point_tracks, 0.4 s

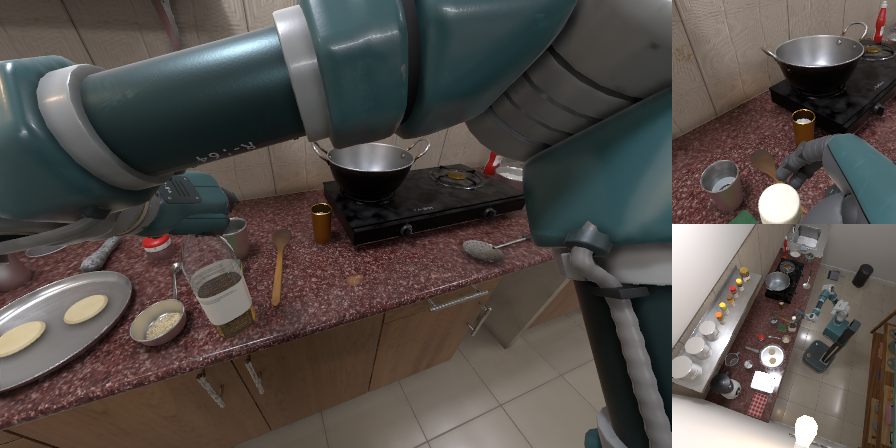R -217 -7 329, -49 37 79, 67 -41 61, 64, tips 15 7 124, 24 86 126, 7 87 125, -10 40 66, -21 39 59. Base. Head 2 35. Camera 1296, 0 -82 -58
0: (183.6, 174.0, 0.234)
1: (153.8, 231.0, 0.303)
2: (215.9, 207.8, 0.355)
3: (0.015, 0.007, 0.124)
4: (0.024, 0.086, 0.126)
5: (0.007, 0.087, 0.125)
6: (-0.010, 0.040, 0.066)
7: (-0.021, 0.039, 0.059)
base: (0.000, 0.000, 0.000)
head: (0.040, 0.611)

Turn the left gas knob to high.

0: (177.8, 153.6, 0.217)
1: (147.3, 219.1, 0.285)
2: (214.1, 196.3, 0.337)
4: (0.023, 0.086, 0.126)
5: (0.007, 0.087, 0.126)
